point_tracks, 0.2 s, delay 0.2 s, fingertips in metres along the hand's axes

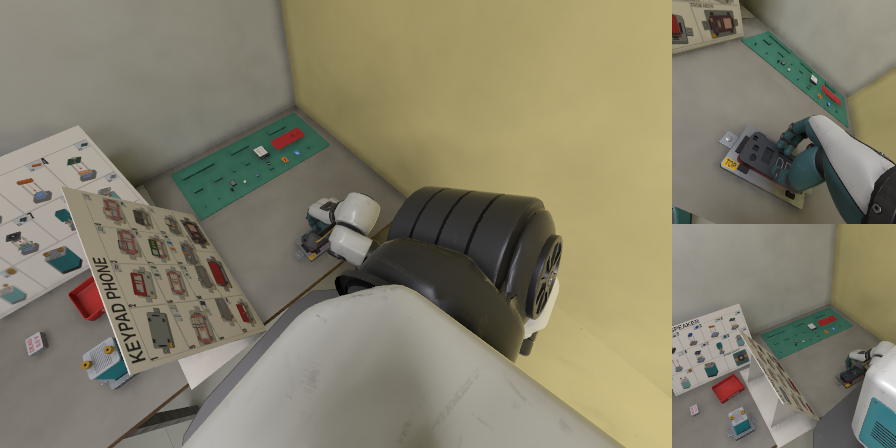R -38 18 736, -3 51 86, -64 -67 38, 25, tips 15 28 124, 24 69 125, 6 66 125, -10 40 66, -21 39 60. Base. Head -50 60. Camera 684, 0 -50 -87
0: (320.2, 204.7, 0.633)
1: (326.2, 235.0, 0.727)
2: (316.2, 224.1, 0.744)
3 thumb: (0.015, 0.028, 0.124)
4 index: (0.024, 0.069, 0.125)
5 middle: (0.006, 0.066, 0.125)
6 ring: (-0.010, 0.040, 0.066)
7 little: (-0.021, 0.039, 0.060)
base: (0.000, 0.000, 0.000)
head: (-0.871, 1.046)

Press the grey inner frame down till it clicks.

0: (320.3, 203.0, 0.627)
1: (327.9, 235.3, 0.719)
2: (315.1, 221.4, 0.741)
3 thumb: (0.015, 0.020, 0.125)
5 middle: (0.006, 0.071, 0.127)
base: (0.000, 0.000, -0.001)
head: (-0.871, 1.045)
